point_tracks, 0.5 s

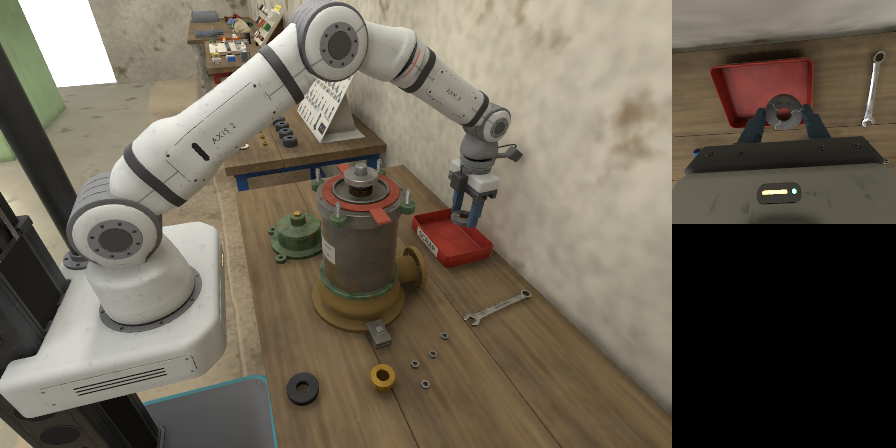R 300 -21 842, 1 81 58, 31 55 -77, 53. Base. Camera 582, -2 -82 -58
0: (474.1, 167.7, 0.772)
1: (454.5, 205.9, 0.870)
2: (472.6, 222.5, 0.814)
base: (0.000, 0.000, 0.000)

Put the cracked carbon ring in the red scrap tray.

0: (467.6, 185.3, 0.807)
1: (450.4, 221.3, 0.901)
2: (464.8, 235.9, 0.852)
